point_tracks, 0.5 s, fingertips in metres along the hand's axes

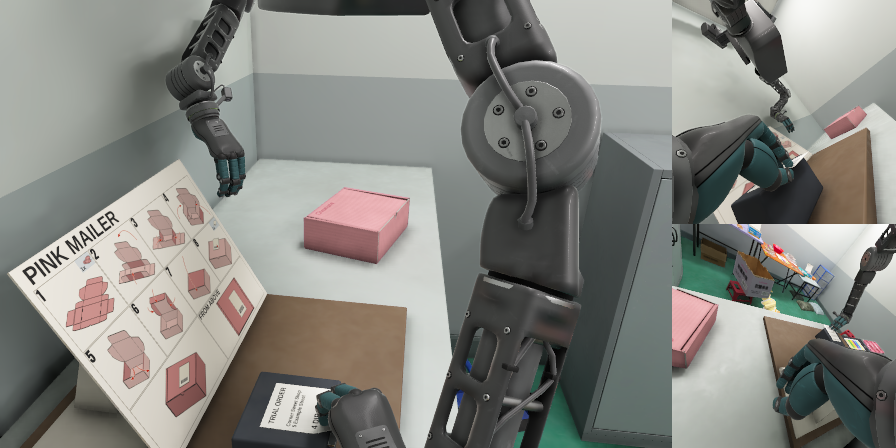R -218 -76 1068, -7 89 44, 68 37 -64, 13, tips 15 33 124, 21 61 125, 4 62 125, -13 62 122. L 16 232 613, -28 30 91, 21 95 -24, 1, tips 16 -39 124, 21 -54 126, 4 -57 126, -13 -58 122. Base. Camera 1358, 1 -92 -40
0: (226.0, 128.0, 1.014)
1: (222.9, 183.0, 1.078)
2: (231.9, 188.4, 1.057)
3 thumb: (0.015, 0.033, 0.124)
4 index: (0.021, 0.061, 0.125)
5 middle: (0.004, 0.062, 0.125)
6 ring: (-0.013, 0.062, 0.122)
10: (386.4, 428.7, 0.503)
11: (350.4, 431.7, 0.610)
12: (346.5, 413.2, 0.615)
13 thumb: (0.016, -0.039, 0.124)
14 index: (0.021, -0.054, 0.126)
15 middle: (0.004, -0.057, 0.126)
16 ring: (-0.013, -0.058, 0.122)
base: (0.000, 0.000, 0.000)

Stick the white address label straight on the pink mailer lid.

0: (225.8, 127.8, 1.014)
1: (222.8, 182.9, 1.078)
2: (231.8, 188.3, 1.057)
3 thumb: (0.015, 0.033, 0.125)
4 index: (0.021, 0.061, 0.126)
5 middle: (0.004, 0.062, 0.126)
10: (386.9, 421.6, 0.500)
11: (350.7, 426.0, 0.607)
12: (346.8, 408.1, 0.612)
13 thumb: (0.017, -0.051, 0.119)
14 index: (0.020, -0.044, 0.122)
15 middle: (0.004, -0.052, 0.124)
16 ring: (-0.012, -0.055, 0.121)
